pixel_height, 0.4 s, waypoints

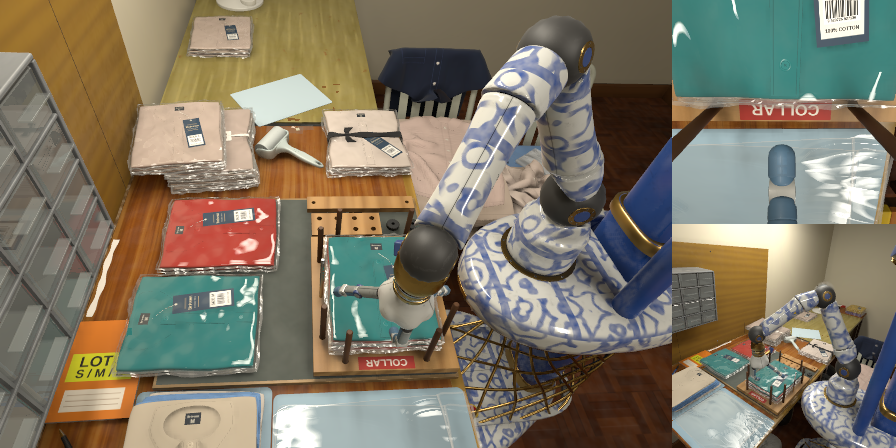R 141 700 395, -2 99 14, 89 8 -45, 141, tips 0 -112 126, 98 56 127, -10 4 145. Base. Camera 856, 4 74 67, 100 -5 0

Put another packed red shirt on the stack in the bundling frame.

R366278199500463499501i499499500m500499501
